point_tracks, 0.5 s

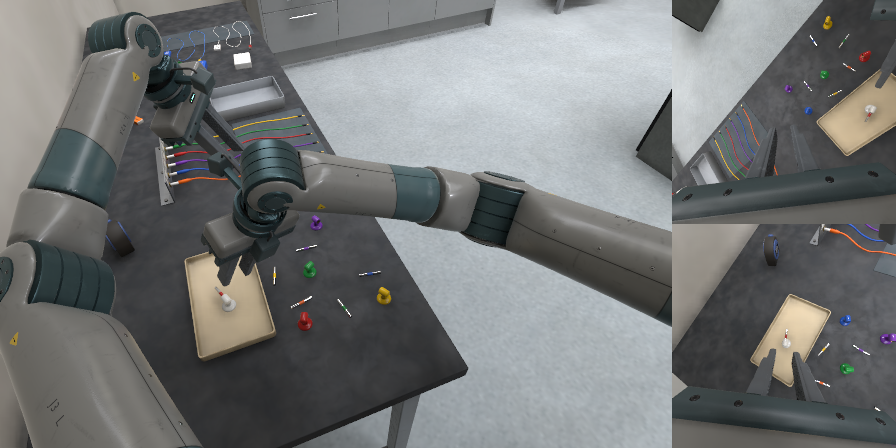R -170 80 683, -36 53 77, 73 -36 59, 30. L -192 -131 759, 33 42 85, -19 91 -37, 26. Camera 682, -5 -68 -73
0: (248.1, 234.7, 0.591)
1: (220.9, 277.3, 0.668)
2: (246.8, 264.7, 0.698)
10: (191.8, 111.4, 0.658)
11: (228.8, 163.5, 0.751)
12: (235.8, 142.7, 0.768)

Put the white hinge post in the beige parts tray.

done
